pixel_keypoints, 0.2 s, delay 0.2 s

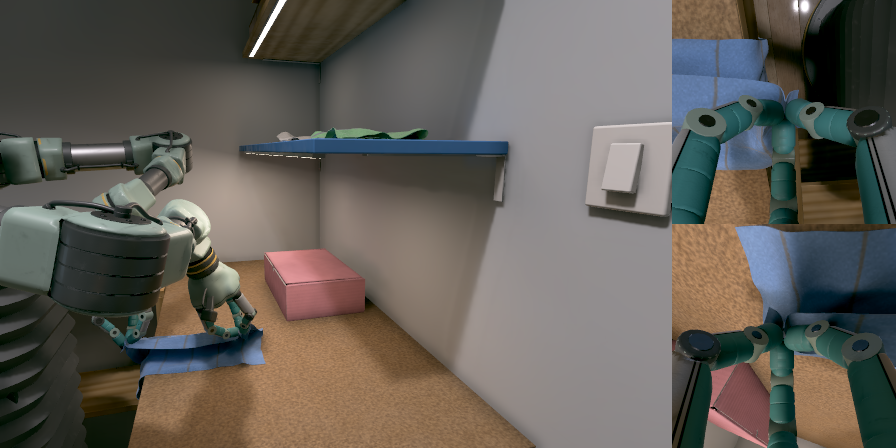R -187 200 805, 29 82 50, -91 7 42, 1, tips 0 -10 143, 6 5 143, -7 2 143. L -378 207 762, 8 100 -6, -76 3 -65, 3, tips 0 10 144, 7 -5 143, -8 -5 143. Base. Camera 385, 1 -99 -17

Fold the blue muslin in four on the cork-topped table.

R375592493409662491396661495t500515491i480487484m521490484 L288577493284679490300674495t500483490i480512484m521512484 B500500500
